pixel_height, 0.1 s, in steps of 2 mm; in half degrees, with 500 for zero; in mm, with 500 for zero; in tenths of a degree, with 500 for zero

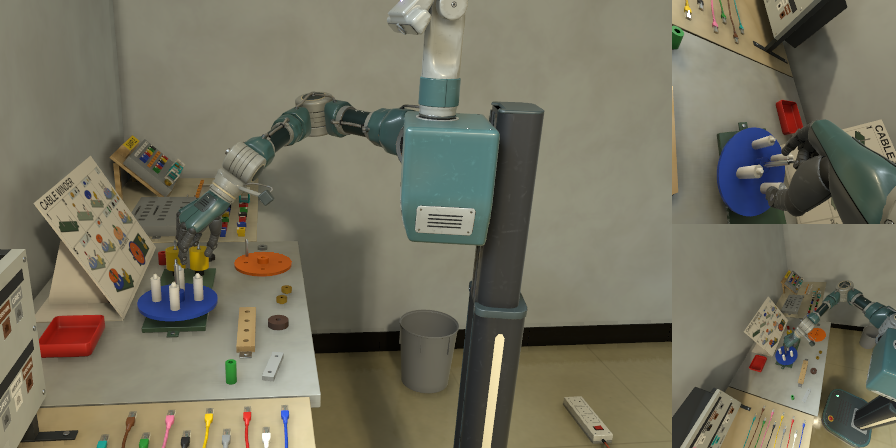R -285 499 1226, -21 96 17, -66 -1 -75, 30, tips 15 16 124, 15 78 125, 6 43 74, -10 40 66, -22 39 59. Base. Camera 1456, 1 32 95, 100 -3 0

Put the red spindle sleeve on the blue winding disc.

R192238495494517493499t501500500i500500500m500500500r500500500l500500500 B500500500
